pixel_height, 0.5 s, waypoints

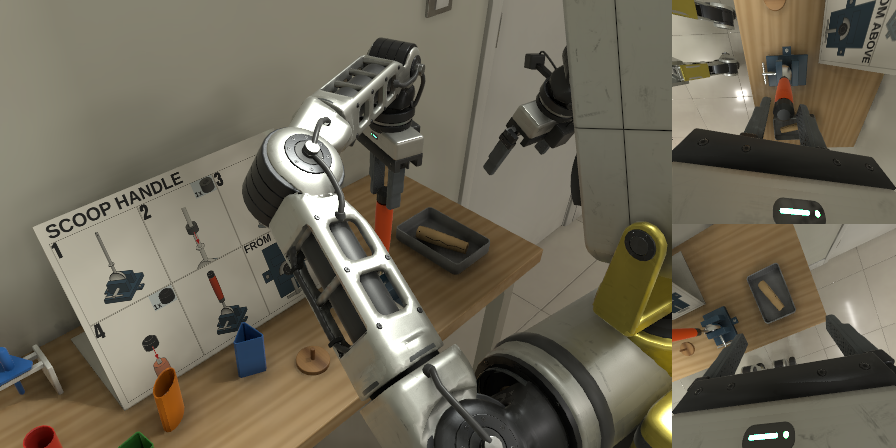R 305 515 862, -21 91 34, 84 -1 54, 110. L 77 523 763, 0 100 0, -47 0 89, 37. Base. Camera 769, 0 61 79, 100 0 0

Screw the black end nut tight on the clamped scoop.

R517155253 L385192246500512500478
